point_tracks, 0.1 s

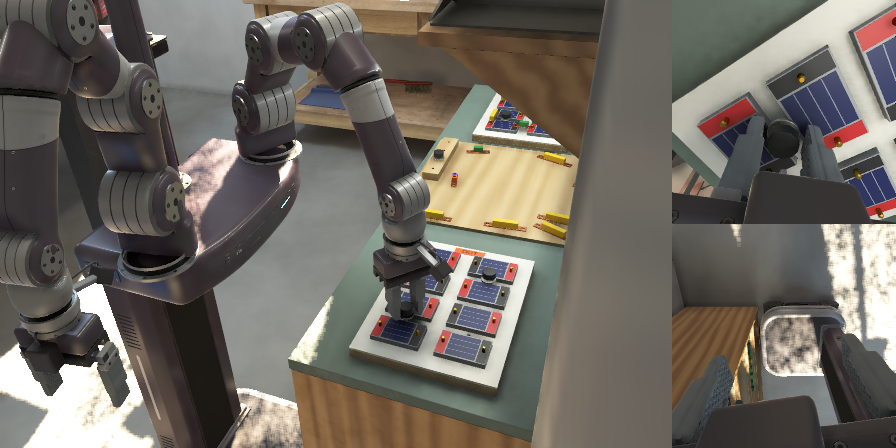R -338 222 835, 8 82 56, -97 -7 24, 94. L 121 143 1079, 7 83 55, 91 -28 30, 34. Base. Camera 782, -7 -83 -56
0: (55.3, 321.9, 0.768)
1: (122.0, 393.0, 0.821)
2: (48.3, 381.5, 0.849)
10: (403.6, 249.7, 1.012)
11: (417.9, 300.4, 1.087)
12: (390.7, 310.2, 1.070)
base: (0.000, 0.000, 0.000)

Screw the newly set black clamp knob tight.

0: (55.2, 321.9, 0.768)
1: (121.9, 393.1, 0.821)
2: (48.3, 381.6, 0.849)
10: (404.1, 249.7, 1.012)
11: (413.2, 302.8, 1.082)
12: (396.4, 307.7, 1.074)
